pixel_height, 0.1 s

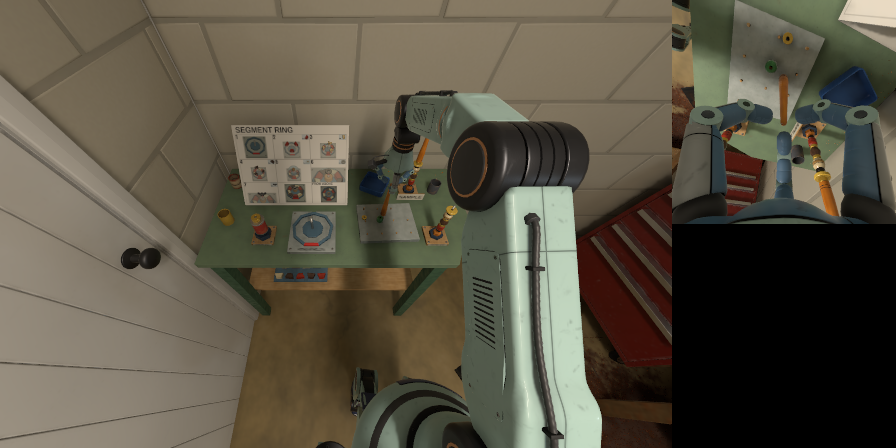R 185 539 539, -1 100 0, 16 0 99, 28, tips 0 -22 132, 19 11 132, -19 11 132. Base. Camera 713, 0 82 58, 100 0 0

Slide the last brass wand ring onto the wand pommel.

R388192137500500500499t500499501i500500500m500500500
